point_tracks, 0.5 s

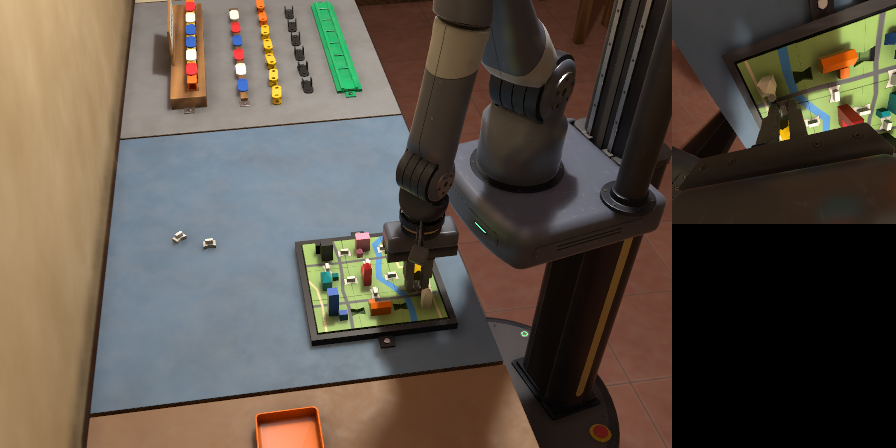R 133 97 1263, 1 77 64, -99 10 -11, 15. Base. Camera 1768, -1 -76 -64
0: (420.1, 226.4, 1.186)
1: (425.8, 280.8, 1.265)
2: (405.3, 283.2, 1.261)
base: (0.000, 0.000, 0.000)

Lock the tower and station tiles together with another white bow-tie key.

0: (408.4, 202.9, 1.164)
1: (415.0, 260.0, 1.243)
2: (393.9, 261.7, 1.240)
